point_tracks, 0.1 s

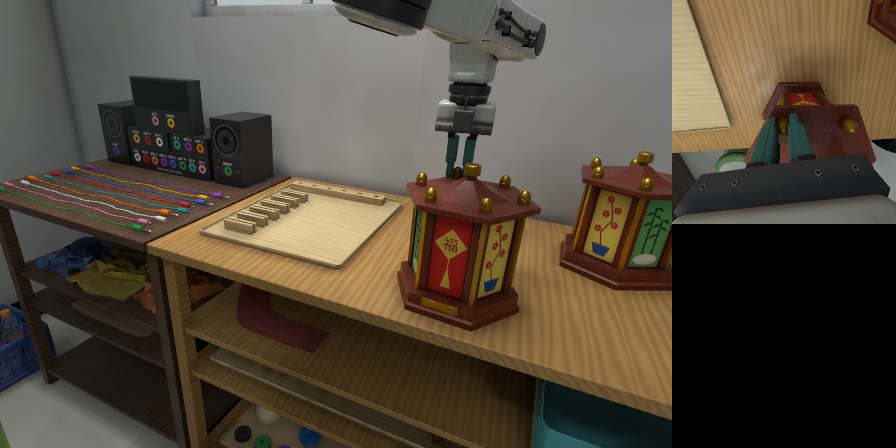R 226 -98 774, -2 92 39, 93 16 -32, 17. Base. Camera 415, 3 -92 -39
0: (466.5, 102.9, 0.727)
1: (446.7, 168.7, 0.780)
2: (467.4, 171.1, 0.768)
base: (0.000, 0.000, 0.000)

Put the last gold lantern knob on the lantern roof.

0: (466.4, 103.7, 0.728)
1: (442.5, 168.9, 0.783)
2: (471.5, 172.3, 0.766)
